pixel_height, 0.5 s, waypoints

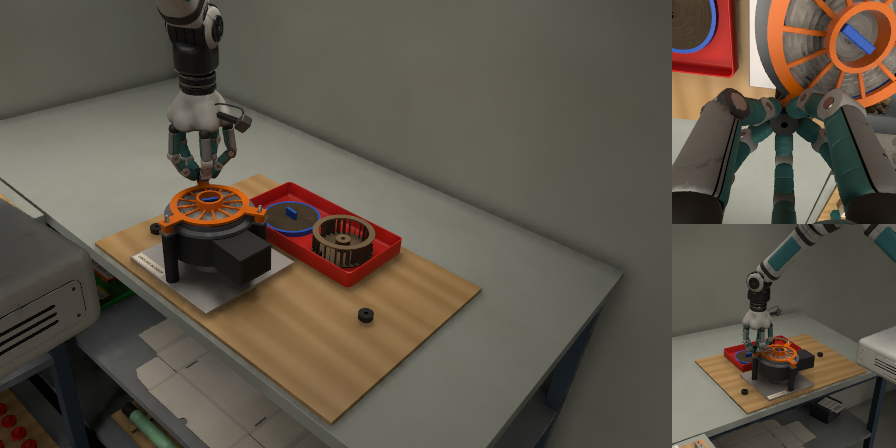R -200 500 939, 0 100 0, -100 0 -4, 20, tips 0 -17 146, 16 -6 145, 12 15 145, -11 15 145, -17 -6 146. Base. Camera 652, 4 53 84, 100 -7 0

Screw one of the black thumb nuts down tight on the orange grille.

R201169152499620500485t500511494i490503494m490488491r506489494l510505495 B500500500
